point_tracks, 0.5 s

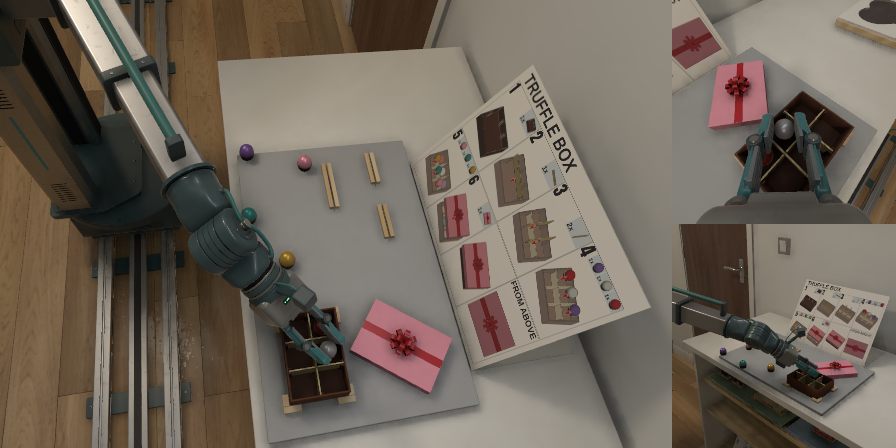R -14 186 770, 62 71 34, -57 70 -43, 27. Camera 837, 9 -47 -88
0: (274.0, 292.3, 0.730)
1: (334.4, 332.2, 0.780)
2: (317.0, 356.7, 0.760)

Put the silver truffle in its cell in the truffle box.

0: (272.7, 291.2, 0.730)
1: (335.8, 330.0, 0.777)
2: (316.6, 356.8, 0.756)
